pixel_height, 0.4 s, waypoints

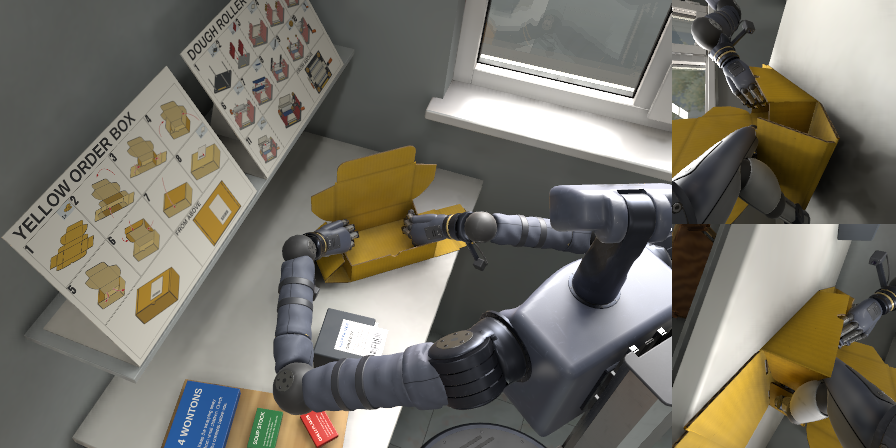R 204 1262 1078, -17 53 83, -93 19 -31, 0, tips 13 39 124, 20 52 126, 5 50 123, -13 46 121, -27 49 109. L -16 1246 1011, -20 70 69, -97 -4 -25, 86, tips 15 10 123, 20 -91 125, 4 -91 125, -13 -90 122, -27 -93 108. Base. Camera 1286, 0 76 65, 100 0 0

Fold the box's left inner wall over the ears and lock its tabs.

R416227005503500500500t506534482i499478490m500496498r501496498l500500500 L328241038500500500481t499491501i501499500m500499500r500498500l500500500 B500500500
